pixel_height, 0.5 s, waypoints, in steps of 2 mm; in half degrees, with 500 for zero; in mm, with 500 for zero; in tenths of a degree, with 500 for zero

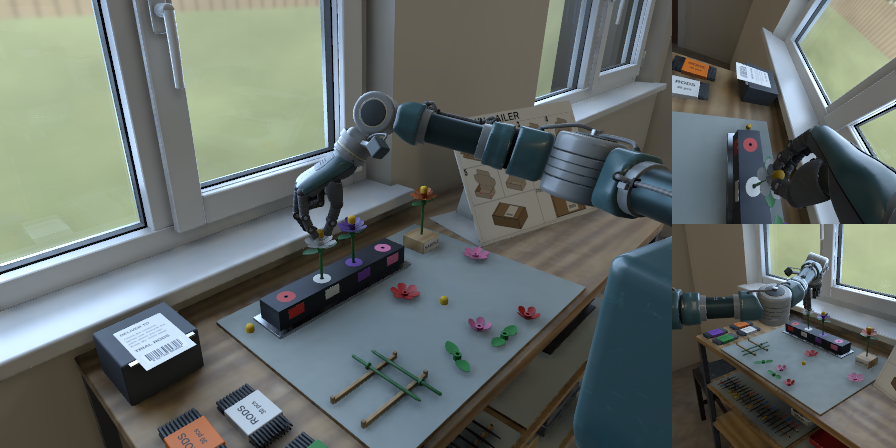R -38 371 774, 0 100 0, -99 0 -11, 7, tips 15 34 125, 24 57 126, 6 57 125, -10 41 61, -22 41 55. Base. Camera 1329, -1 42 91, 100 3 0

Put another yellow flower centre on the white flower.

R319228479500500500501t500499500i500501500m500501500r500499501l500500500 B500500500
